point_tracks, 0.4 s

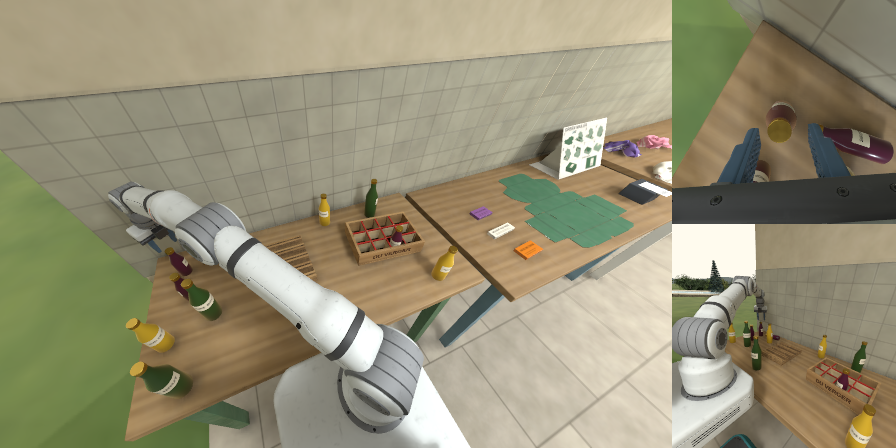R -592 68 777, -17 62 77, 50 -62 61, 46. Base. Camera 769, 0 -71 -71
0: (148.0, 220.8, 0.685)
1: (155.1, 249.0, 0.757)
2: (173.3, 236.3, 0.797)
base: (0.000, 0.000, 0.000)

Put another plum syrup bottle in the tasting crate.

0: (147.2, 221.8, 0.685)
1: (154.1, 250.0, 0.757)
2: (172.4, 237.2, 0.797)
